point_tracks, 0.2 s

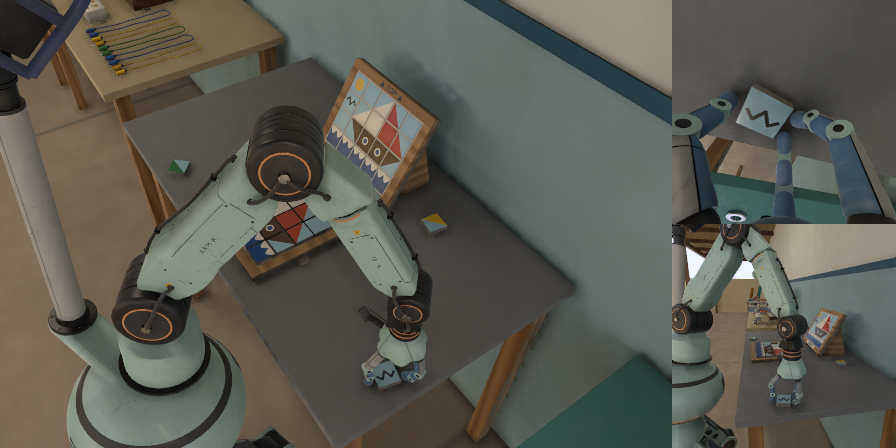R 124 291 1162, 0 68 74, 93 -27 25, 49, tips 0 -64 146, 15 8 147, -15 9 146. Base. Camera 1074, 1 -67 -74
0: (402.2, 336.3, 1.074)
1: (381.2, 373.8, 1.154)
2: (412.4, 362.5, 1.171)
3: (0.000, -0.064, 0.146)
4: (0.015, 0.008, 0.147)
5: (-0.015, 0.009, 0.146)
base: (0.000, 0.000, 0.000)

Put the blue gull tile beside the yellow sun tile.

0: (402.2, 336.2, 1.074)
1: (382.9, 373.1, 1.155)
2: (410.7, 363.1, 1.170)
3: (0.000, -0.053, 0.146)
4: (0.012, 0.007, 0.147)
5: (-0.012, 0.007, 0.146)
